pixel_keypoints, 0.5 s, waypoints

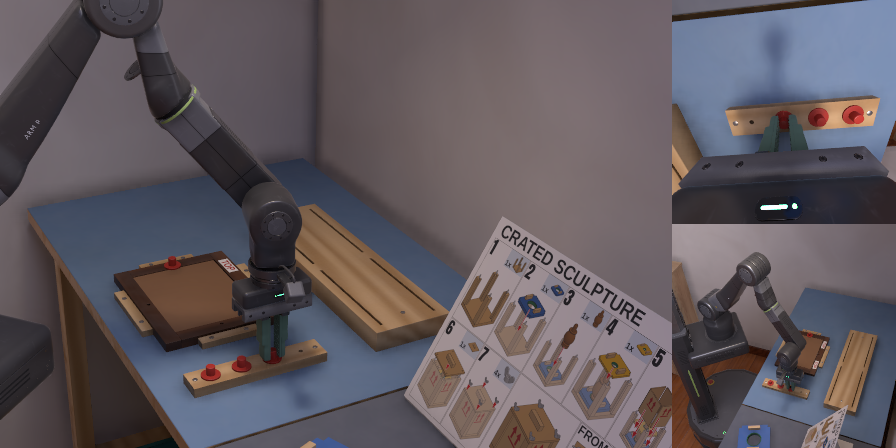R -97 190 1611, -3 90 43, -87 19 -45, 13. Base. Camera 905, 3 -90 -43

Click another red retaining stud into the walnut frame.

R436571497441673496430678499 B500500500
